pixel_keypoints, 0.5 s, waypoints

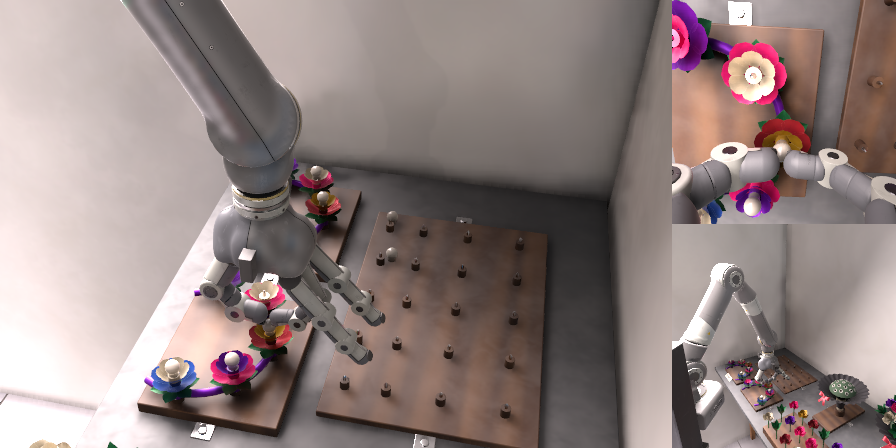R -78 118 979, 1 79 61, 97 13 -18, 3, tips 0 -16 153, 30 120 161, 0 10 155, -30 116 164. Base. Camera 1565, 0 -79 -61

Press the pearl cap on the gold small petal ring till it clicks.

R443499506434613507461621504t500495502i500503498m500508502r500505496 B500500500
